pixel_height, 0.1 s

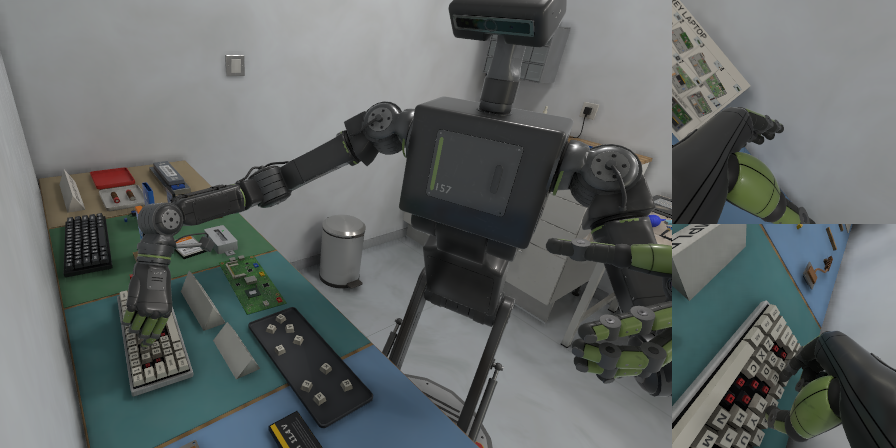R -330 580 600, -41 90 -11, 49 12 -86, 18, tips 15 24 124, 15 70 125, 7 44 75, -10 40 66, -21 39 60. L 229 200 294, -96 17 22, 20 -14 97, 96, tips 15 12 123, 21 -106 124, 4 -106 125, -13 -107 122, -28 -104 102. Base. Camera 633, 4 46 89, 100 -8 0

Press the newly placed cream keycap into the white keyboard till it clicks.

R143332053500500500499t500499500i500500501m500500500l500500500 L574286433500500500500
